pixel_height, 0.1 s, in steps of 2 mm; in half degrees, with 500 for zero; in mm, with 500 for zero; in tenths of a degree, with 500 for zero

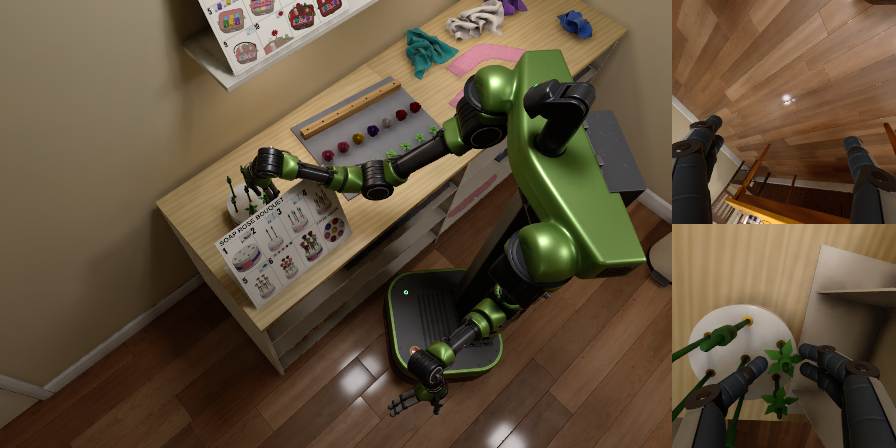R -227 1399 840, 8 100 -6, 84 -9 -54, 34, tips 0 -26 146, 12 24 147, -12 24 147. L 249 1563 190, -30 88 -37, 94 33 2, 126, tips 0 75 145, 12 -74 147, -12 -74 147. Base. Camera 2367, 1 88 47, 100 -1 0

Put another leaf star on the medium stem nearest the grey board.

R264195484500500500498t500501500i500500500m500500500 L414409402500500500500 B500500500
